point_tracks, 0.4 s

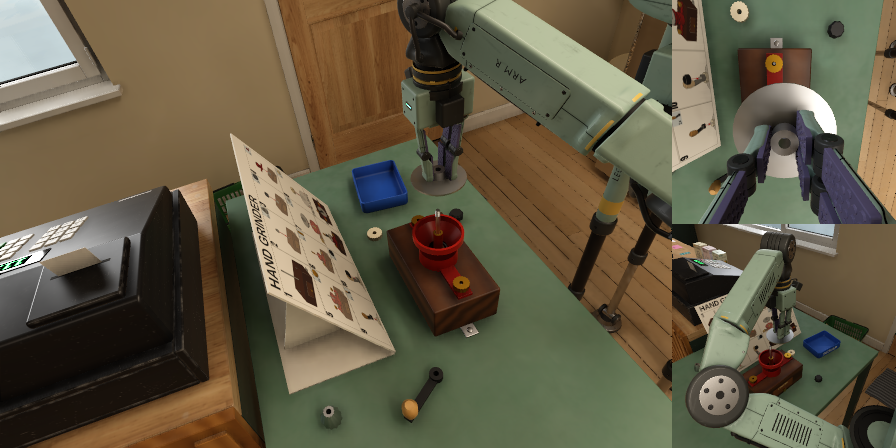R 160 -90 660, 17 71 69, 94 -32 9, 20. Base. Camera 672, -17 -70 -69
0: (436.2, 96.2, 0.577)
1: (425.0, 169.7, 0.658)
2: (448.3, 162.0, 0.662)
base: (0.000, 0.000, 0.000)

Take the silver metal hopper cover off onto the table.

0: (436.9, 101.5, 0.669)
1: (431.9, 163.7, 0.751)
2: (442.7, 160.2, 0.753)
